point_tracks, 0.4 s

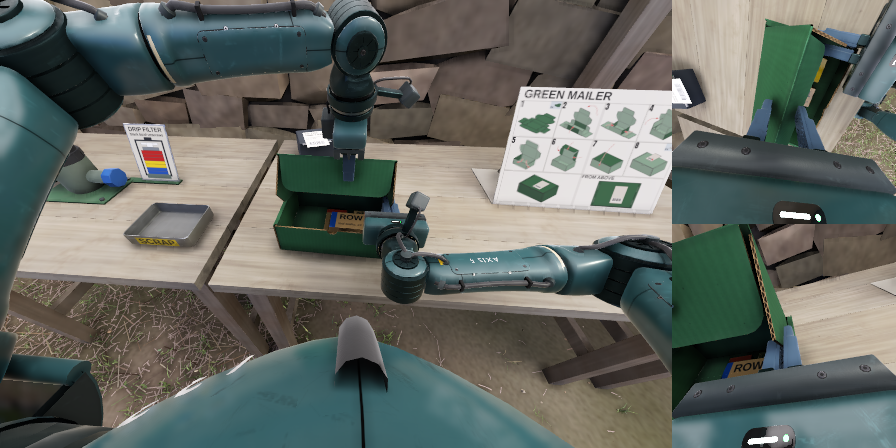R 116 -46 494, 9 -58 81, 100 6 -7, 2. L 26 -112 438, 2 49 87, -8 87 -48, 33. Base. Head 4 45. Camera 1206, 0 -70 -71
0: (394.3, 236.5, 0.398)
1: (382.4, 201.9, 0.495)
2: (392.6, 202.4, 0.494)
10: (350.4, 108.5, 0.333)
11: (347.4, 176.3, 0.425)
12: (348.8, 155.9, 0.451)
base: (0.000, 0.000, 0.000)
head: (0.077, 0.794)

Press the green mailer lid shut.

0: (394.4, 236.3, 0.396)
1: (378.6, 201.4, 0.494)
2: (395.2, 202.4, 0.492)
10: (350.2, 112.2, 0.342)
11: (347.3, 177.6, 0.434)
12: (348.5, 158.8, 0.459)
